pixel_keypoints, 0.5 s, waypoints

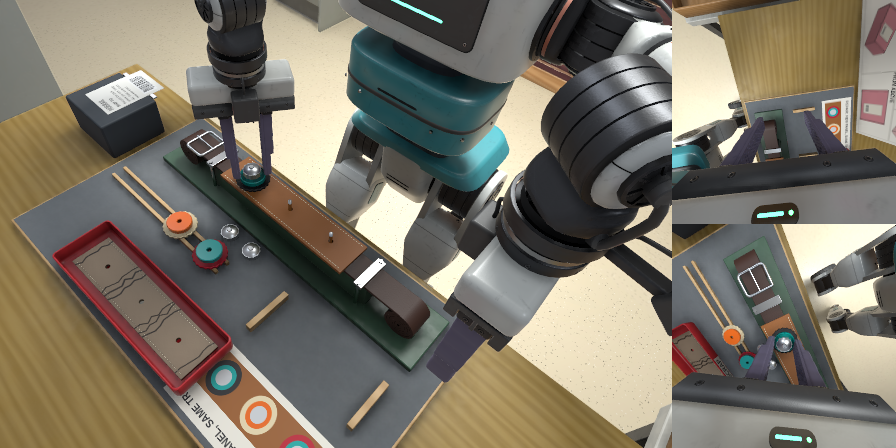R -130 -89 681, -7 60 80, 97 -16 20, 36. L 127 109 432, -7 60 80, -67 56 -49, 74. Base. Camera 602, 7 -60 -79

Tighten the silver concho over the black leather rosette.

R407318500403413505428412495 L676570501602716500653618500 B500500500
